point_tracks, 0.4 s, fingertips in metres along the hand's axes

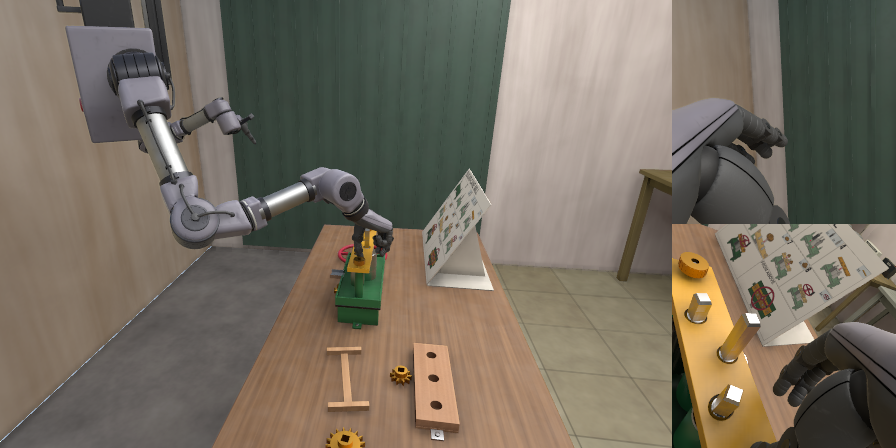R 91 74 1044, 1 93 37, 85 -20 49, 43, tips 20 18 125, 23 76 125, 5 76 125, -11 40 66, -27 38 59. L -376 -391 1733, 34 36 87, 49 72 -48, 96, tips 15 12 123, 26 -105 124, 5 -106 125, -16 -106 122, -40 -102 103. Base. Camera 1429, 0 -93 -36
0: (371.2, 207.8, 1.000)
1: (360.1, 254.5, 1.028)
2: (379.6, 248.8, 1.059)
3 thumb: (0.020, 0.018, 0.125)
4 index: (0.023, 0.076, 0.125)
5 middle: (0.005, 0.076, 0.125)
6 ring: (-0.011, 0.040, 0.066)
7 little: (-0.027, 0.038, 0.059)
10: (231.9, 115.7, 1.628)
11: (252.8, 140.5, 1.705)
12: (242.4, 123.9, 1.761)
13 thumb: (0.015, 0.012, 0.123)
14 index: (0.026, -0.105, 0.124)
15 middle: (0.005, -0.106, 0.125)
16 ring: (-0.016, -0.106, 0.122)
17 little: (-0.040, -0.102, 0.103)
base: (0.000, 0.000, 0.000)

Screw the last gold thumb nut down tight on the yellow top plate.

0: (375.5, 211.2, 0.974)
1: (364.6, 258.9, 1.002)
2: (383.5, 253.1, 1.032)
3 thumb: (0.014, 0.021, 0.124)
5 middle: (0.005, 0.075, 0.125)
6 ring: (-0.012, 0.041, 0.066)
10: (231.9, 115.8, 1.628)
11: (252.8, 140.6, 1.704)
12: (242.4, 124.1, 1.760)
